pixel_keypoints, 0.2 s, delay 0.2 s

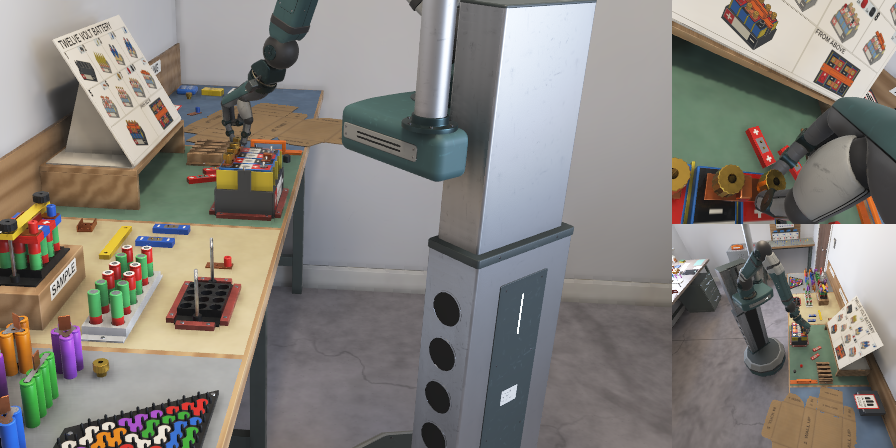R -223 -196 1745, -3 93 38, -81 -24 53, 8, tips 16 29 125, 16 61 126, 7 45 70. Base. Camera 1431, 4 -93 -37

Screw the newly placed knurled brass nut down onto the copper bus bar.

R401292500407372499396367501t493497500i507503500m500500499 B500500500
